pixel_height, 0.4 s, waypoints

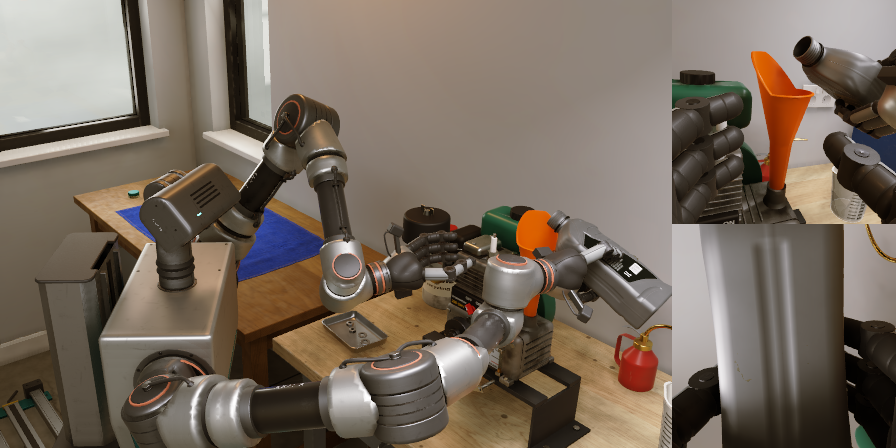R 483 592 1174, 86 15 49, -33 89 31, 53, tips 0 -35 145, 23 35 146, 0 35 146, -23 36 146. L 230 596 1235, 94 -14 30, 30 -1 -95, 51, tips 0 35 145, 23 -34 146, 0 -34 146, -23 -34 146. Base. Camera 1060, 0 40 92, 100 0 0

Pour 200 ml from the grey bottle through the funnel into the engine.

R605263478490501489485t500526492i500484497m500483496r500486498 L456254464500500500501t500500500i500500500m500500500r500500500 B500500500
